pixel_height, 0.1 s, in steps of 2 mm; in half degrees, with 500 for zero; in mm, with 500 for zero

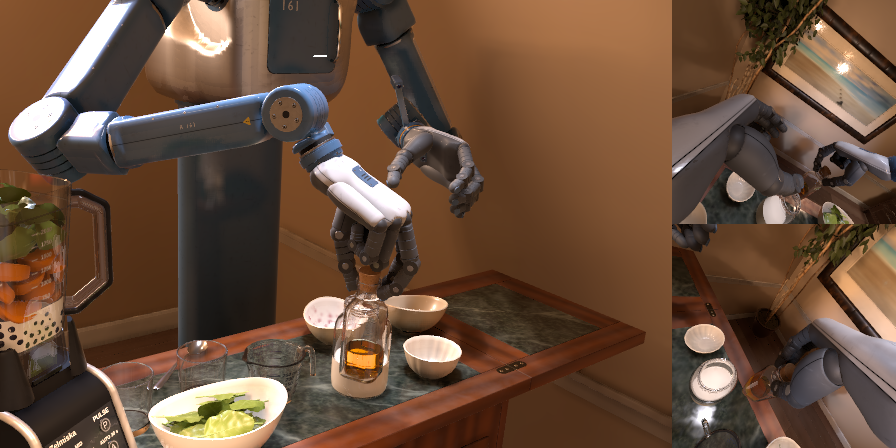R 73 402 1035, -1 100 0, 94 1 -34, 27, tips 22 43 176, 33 87 177, 9 94 177, -15 61 80, -31 59 73. L 175 299 1258, -36 35 -86, -92 0 39, 91, tips 21 -10 176, 30 -122 178, 5 -122 178, -18 -123 173, -39 -126 155. Camera 1551, 2 29 96, 100 -6 0

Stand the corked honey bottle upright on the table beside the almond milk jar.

R366307554499500499485t502534487i498486495m499483494r500500500l501499501 L424183626500500500499t500500500i500500500m500500500r500500500
